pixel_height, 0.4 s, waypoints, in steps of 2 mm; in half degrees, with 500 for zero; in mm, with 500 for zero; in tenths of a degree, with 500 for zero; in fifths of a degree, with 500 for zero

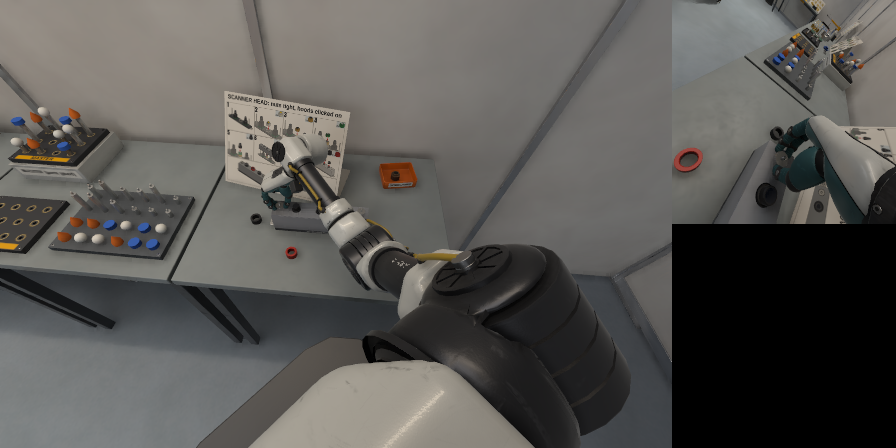R -168 628 545, 1 100 0, -100 1 8, 16, tips 14 31 124, 24 62 125, 5 62 125, -9 40 59, -21 40 54. Base. Head -41 53. Camera 1539, 0 80 60, 100 0 0

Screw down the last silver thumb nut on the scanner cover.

R279204456501596500485t505527490i498486495m500487494r500501498l500501497 B500500500
